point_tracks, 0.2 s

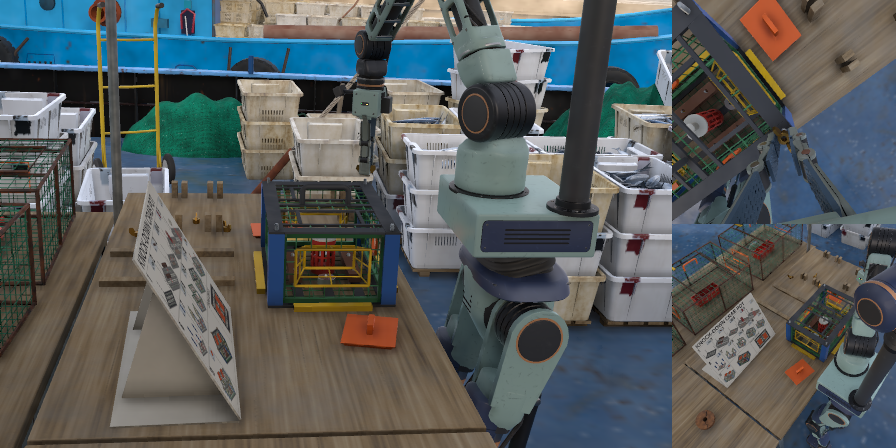R 72 -140 1998, -4 95 30, 27 -28 92, 17. Base. Camera 681, 4 -95 -31
0: (368.0, 113.6, 1.961)
1: (363.4, 165.5, 1.981)
2: (367.0, 162.1, 2.014)
base: (0.000, 0.000, 0.000)

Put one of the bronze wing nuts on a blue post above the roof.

0: (367.7, 117.9, 1.962)
1: (364.0, 168.8, 1.990)
2: (365.9, 166.9, 2.009)
